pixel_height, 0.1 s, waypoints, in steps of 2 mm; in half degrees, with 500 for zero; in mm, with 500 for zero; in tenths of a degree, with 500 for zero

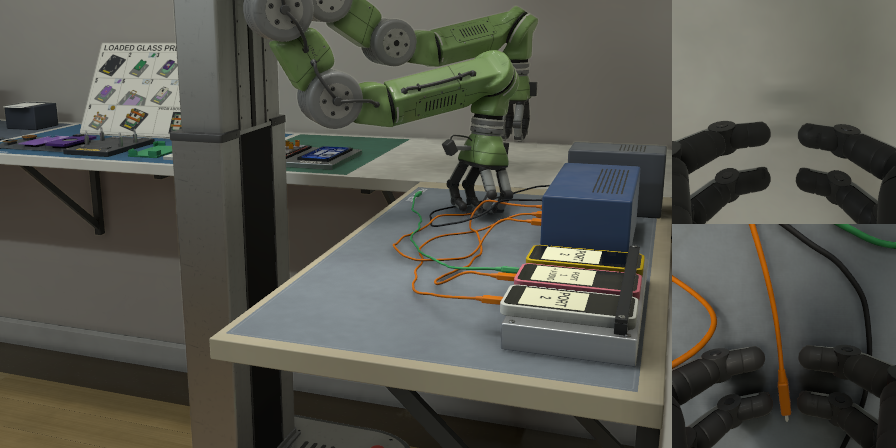R 253 400 1523, -11 99 -6, -49 0 87, 22, tips 18 -20 131, 18 18 131, -18 17 130, -18 -16 130. L 398 332 1914, 0 100 0, 37 0 93, 18, tips 18 16 130, 18 -17 130, -18 -17 130, -18 17 130. Base. Camera 1251, 0 26 96, 100 2 0

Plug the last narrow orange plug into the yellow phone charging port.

R477213426500500500504t500498500i500503500m500502500r500497500 L512140460501500499501t500500500i500500500m500500500r500500500 B500500501
